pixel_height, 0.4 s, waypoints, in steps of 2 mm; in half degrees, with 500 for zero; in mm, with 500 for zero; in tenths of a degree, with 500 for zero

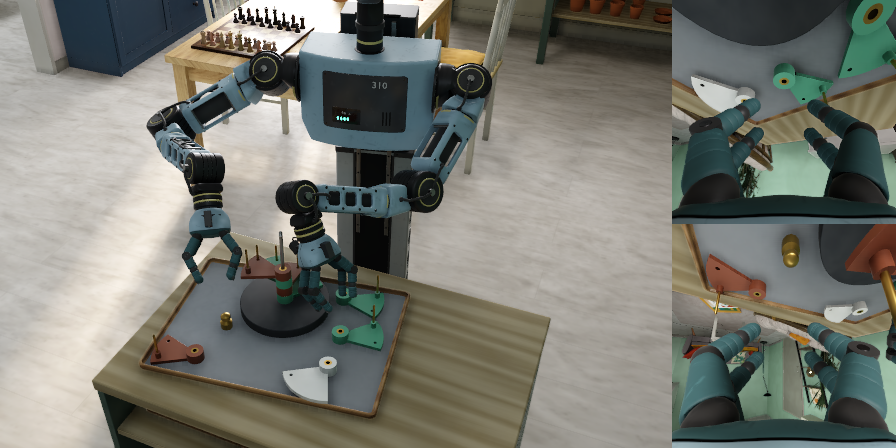R -253 934 1102, 11 71 -70, 99 0 15, 48, tips 19 -32 131, 19 32 131, -19 32 131, -19 -32 131. L -11 979 1080, 33 87 -38, 76 0 65, 48, tips 18 32 131, 19 -32 131, -19 -32 131, -19 32 131. Base. Camera 1889, -1 59 81, 100 1 0

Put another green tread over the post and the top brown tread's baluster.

R213274478500500500501t500499500i500500500m500500500r500501500 L342313443500501500500i500499500m500500500r500500500
